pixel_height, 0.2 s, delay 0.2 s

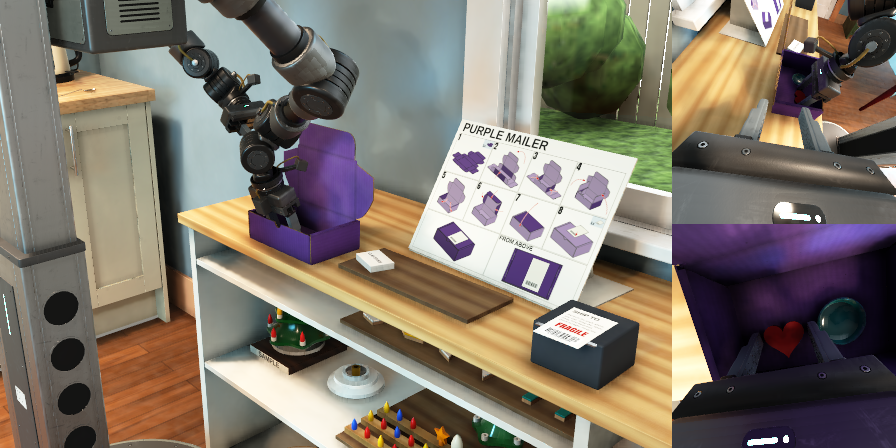R -116 612 1644, 26 94 23, 67 -1 -74, 63. L -168 451 1811, 55 53 -64, -76 0 -65, 44. Base. Camera 634, 0 34 94, 100 1 0

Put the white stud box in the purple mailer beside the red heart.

R288210074512501511500 L266142182 B500500500
